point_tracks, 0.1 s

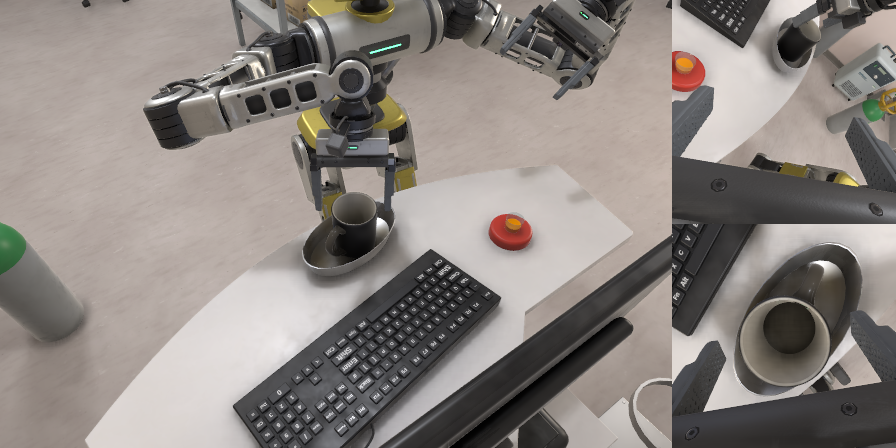R 29 -37 778, 3 86 51, -100 -1 6, 104. L 341 -267 798, -69 72 8, -71 -69 13, 110. Camera 1643, -4 -65 -76
0: (351.5, 132.7, 0.717)
1: (389.2, 201.4, 0.774)
2: (315.3, 201.2, 0.782)
10: (583.8, 15.3, 0.788)
11: (504.2, 44.1, 0.806)
12: (562.1, 92.9, 0.789)

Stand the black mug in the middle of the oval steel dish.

0: (346.2, 105.4, 0.699)
1: (385.2, 177.9, 0.756)
2: (309.6, 177.9, 0.763)
10: (583.7, 15.2, 0.788)
11: (504.1, 43.9, 0.806)
12: (562.0, 92.7, 0.789)
